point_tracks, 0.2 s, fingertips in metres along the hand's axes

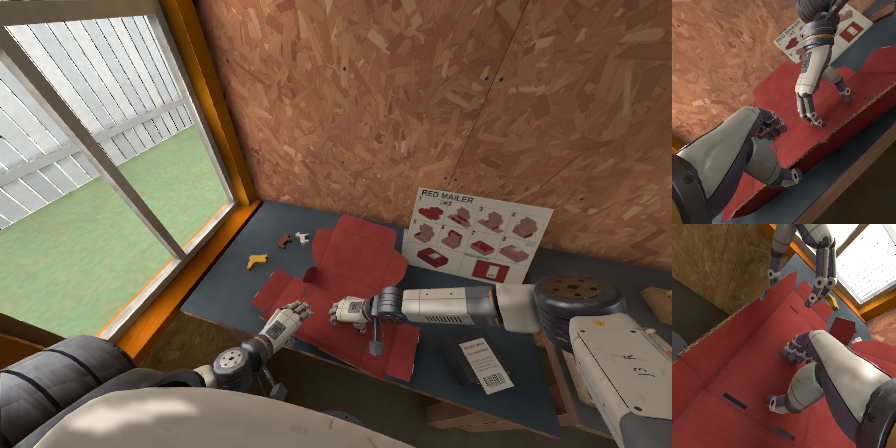R 37 322 709, 0 69 73, -95 -23 22, 66, tips 13 4 124, 20 85 125, 4 84 125, -12 87 121, -28 89 109. L -100 300 658, 25 36 90, -51 84 -20, 64, tips 15 -8 124, 21 -86 125, 4 -87 125, -12 -87 122, -28 -89 109. Camera 749, 0 -70 -72
0: (348.3, 309.3, 0.622)
1: (359.7, 329.3, 0.700)
2: (333.8, 320.3, 0.718)
3 thumb: (0.013, 0.004, 0.124)
4 index: (0.020, 0.085, 0.125)
5 middle: (0.004, 0.084, 0.125)
6 ring: (-0.012, 0.087, 0.121)
7 little: (-0.028, 0.089, 0.109)
10: (281.8, 327.3, 0.550)
11: (293.0, 338.4, 0.649)
12: (308.4, 312.0, 0.666)
13 thumb: (0.015, -0.008, 0.124)
14 index: (0.021, -0.086, 0.125)
15 middle: (0.004, -0.087, 0.125)
16 ring: (-0.012, -0.087, 0.122)
17 little: (-0.028, -0.089, 0.109)

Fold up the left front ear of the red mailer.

0: (348.6, 312.3, 0.629)
1: (359.6, 331.9, 0.706)
2: (334.7, 323.4, 0.724)
3 thumb: (0.015, 0.008, 0.124)
5 middle: (0.004, 0.086, 0.126)
10: (262.8, 320.8, 0.571)
11: (277.3, 331.3, 0.672)
12: (292.2, 305.9, 0.686)
13 thumb: (0.015, -0.007, 0.124)
15 middle: (0.004, -0.086, 0.125)
